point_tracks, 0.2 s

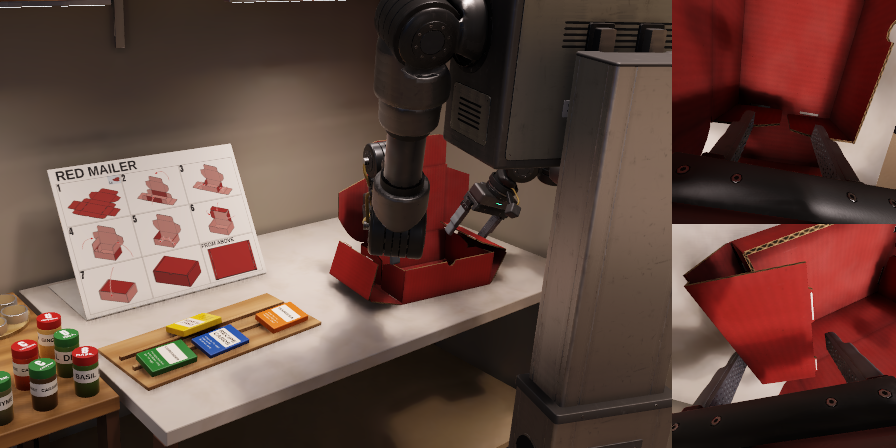R 299 18 1892, -49 74 47, -79 -15 -59, 93. L 105 59 1768, 2 92 39, 48 33 -81, 67. Base. Camera 741, 5 -94 -34
0: (496.2, 191.4, 1.835)
1: (482.8, 234.6, 1.925)
2: (448.1, 227.4, 1.858)
10: (384.1, 198.1, 1.722)
11: (395.0, 258.0, 1.732)
12: (373.6, 243.5, 1.804)
base: (0.000, 0.000, 0.000)

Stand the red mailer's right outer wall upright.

0: (495.8, 191.2, 1.824)
1: (475.7, 233.8, 1.911)
2: (443.7, 221.6, 1.844)
10: (383.2, 200.5, 1.724)
11: (394.5, 260.4, 1.734)
12: (372.8, 246.0, 1.806)
